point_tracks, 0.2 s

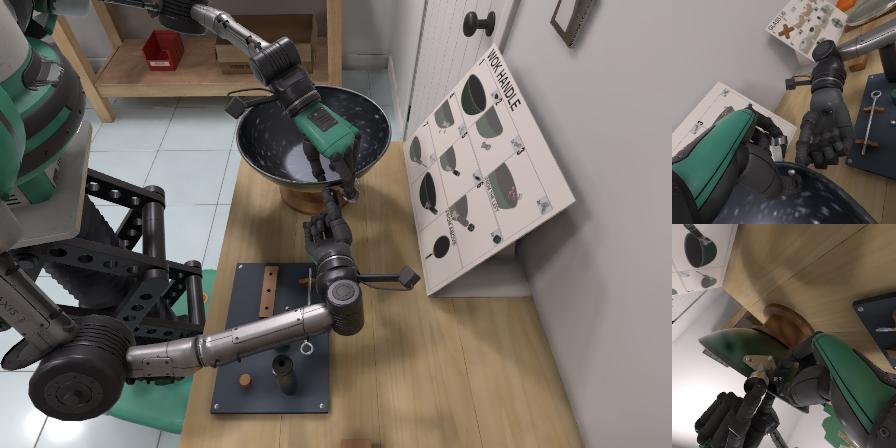R -11 -49 693, -18 -96 22, -4 23 97, 0, tips 9 40 124, 22 55 126, 6 45 69, -10 42 62, -21 40 56. L 0 -63 679, 17 73 66, -70 -39 60, 32, tips 15 -13 124, 15 -75 125, 6 -45 63, -10 -43 56, -22 -41 51. Base. Camera 646, -1 -62 -78
0: (341.1, 262.2, 0.666)
1: (328.6, 193.3, 0.683)
2: (328.3, 196.8, 0.702)
3: (0.009, 0.040, 0.124)
4: (0.022, 0.055, 0.126)
5: (0.006, 0.045, 0.069)
6: (-0.010, 0.042, 0.062)
7: (-0.021, 0.040, 0.056)
10: (321.8, 123.5, 0.600)
11: (325.0, 181.3, 0.695)
12: (346.0, 191.3, 0.663)
13: (0.015, -0.013, 0.124)
14: (0.015, -0.075, 0.125)
15: (0.006, -0.045, 0.063)
16: (-0.010, -0.043, 0.056)
17: (-0.022, -0.041, 0.051)
base: (0.000, 0.000, 0.000)

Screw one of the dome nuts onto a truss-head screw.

0: (341.1, 262.1, 0.666)
1: (328.6, 193.2, 0.683)
2: (328.3, 196.6, 0.702)
3: (0.018, 0.048, 0.121)
4: (0.019, 0.045, 0.122)
7: (-0.021, 0.041, 0.056)
10: (322.2, 123.9, 0.600)
11: (328.2, 183.0, 0.691)
12: (343.3, 190.2, 0.668)
13: (0.015, -0.033, 0.121)
14: (0.017, -0.061, 0.123)
15: (0.006, -0.045, 0.064)
16: (-0.011, -0.043, 0.056)
17: (-0.022, -0.041, 0.052)
